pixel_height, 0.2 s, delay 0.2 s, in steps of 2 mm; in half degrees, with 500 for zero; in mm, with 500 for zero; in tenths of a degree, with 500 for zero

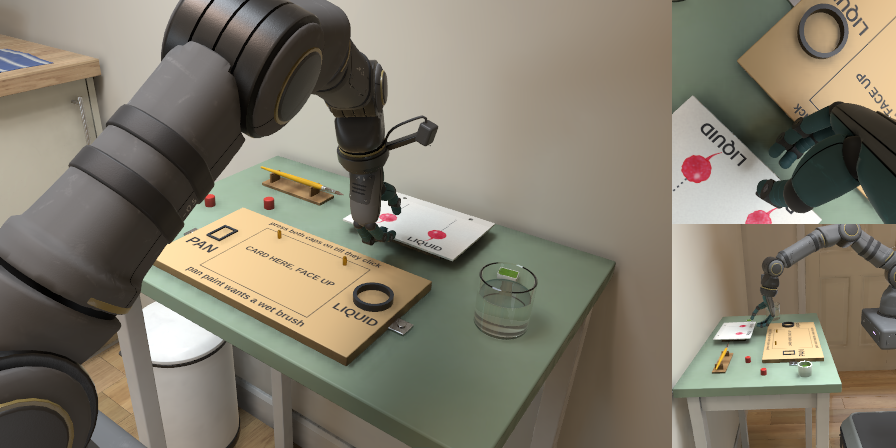R 81 391 739, 47 64 61, -39 77 -51, 21, tips 12 22 104, 20 56 106, 5 56 105. Base. Camera 1248, 0 47 88, 100 -1 0

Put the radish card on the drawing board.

R390233418500500500501t500500500i500499500m500500500 B500500500
